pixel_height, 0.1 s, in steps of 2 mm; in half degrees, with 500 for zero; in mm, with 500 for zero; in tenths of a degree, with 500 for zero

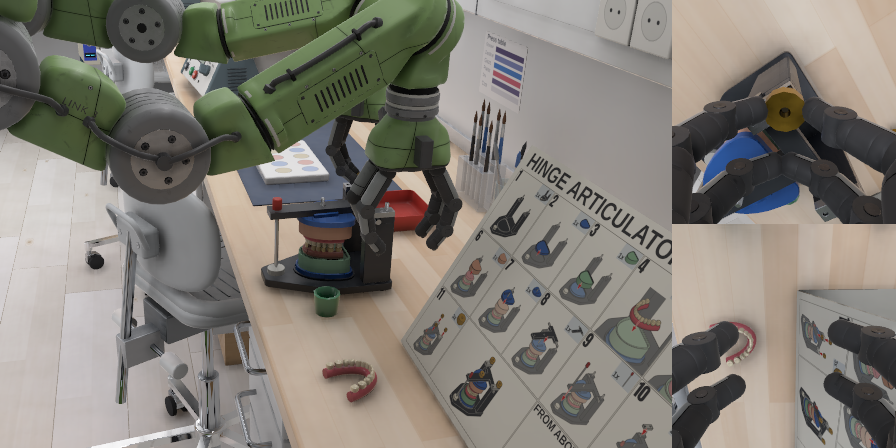R 93 381 830, 0 100 0, 96 0 28, 53, tips 19 -34 147, 18 34 147, -18 34 146, -18 -34 146. L 54 399 1078, 0 100 0, 94 0 -33, 18, tips 19 17 147, 18 -17 146, -18 -7 142, -18 5 143. Base. Camera 1396, 2 41 91, 100 -4 0

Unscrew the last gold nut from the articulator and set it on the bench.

R400234507t500500500i500500500m500499500r500501500 L367174499500440500486t500485494i500520492m500508497r500492497 B500500500
